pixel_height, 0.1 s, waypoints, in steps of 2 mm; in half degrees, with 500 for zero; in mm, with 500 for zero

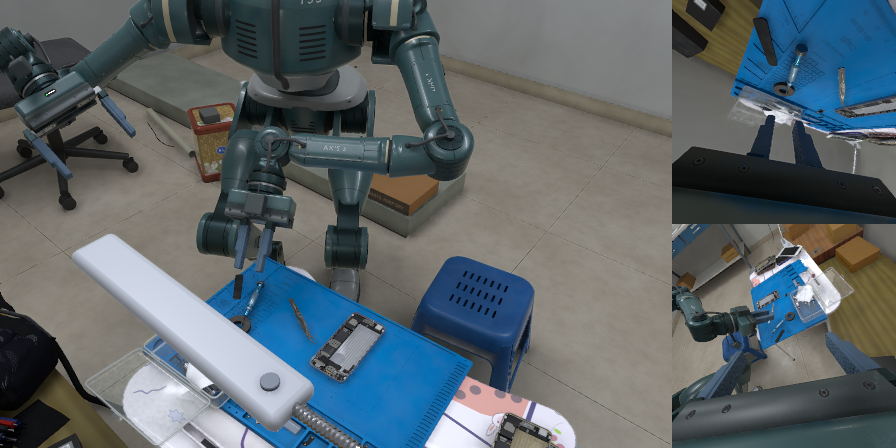R -378 440 753, 67 60 -43, -67 24 -70, 110. L -136 609 669, -16 65 -74, 98 0 -22, 26. Camera 1196, 1 61 79, 100 -2 0

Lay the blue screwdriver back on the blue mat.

done
